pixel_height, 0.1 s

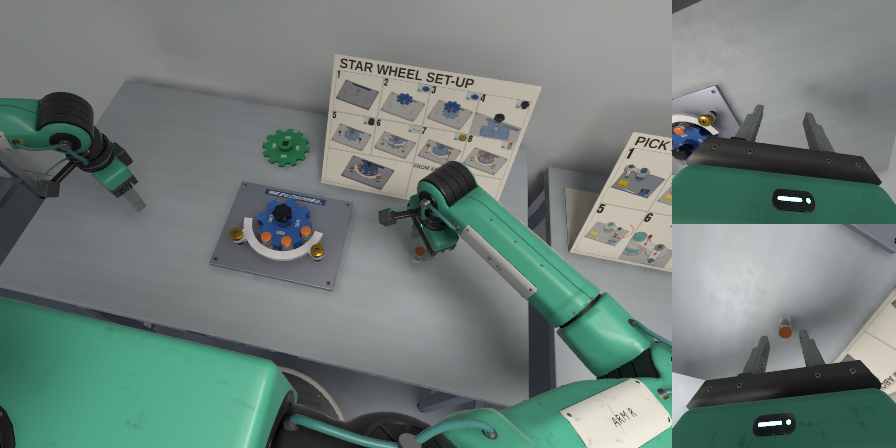R 183 741 352, 1 100 0, -34 0 94, 44. L -414 677 429, 0 100 0, -77 0 64, 60. Base. Camera 825, 1 88 47, 100 -1 0

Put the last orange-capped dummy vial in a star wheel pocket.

R421246075500500500500 L127194148500500500500 B500500500
